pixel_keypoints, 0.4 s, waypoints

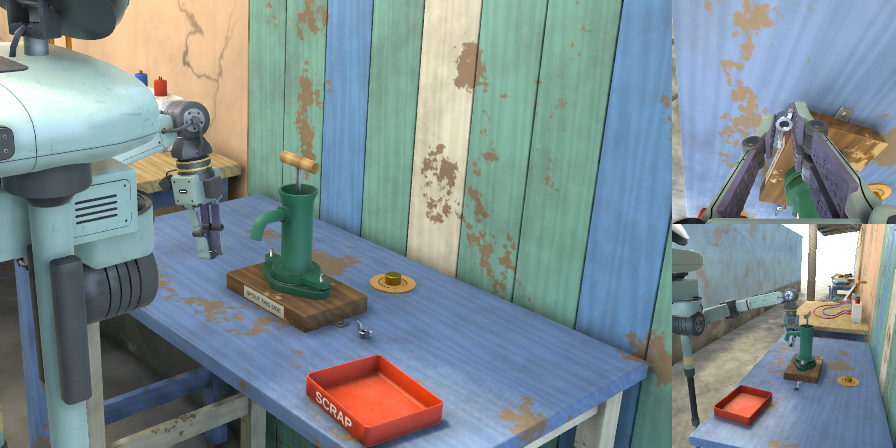R -241 44 1717, 13 96 25, 50 -28 82, 16. Base. Camera 727, 4 -94 -34

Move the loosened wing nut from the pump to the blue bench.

R348488497355583500362577492 B500500500
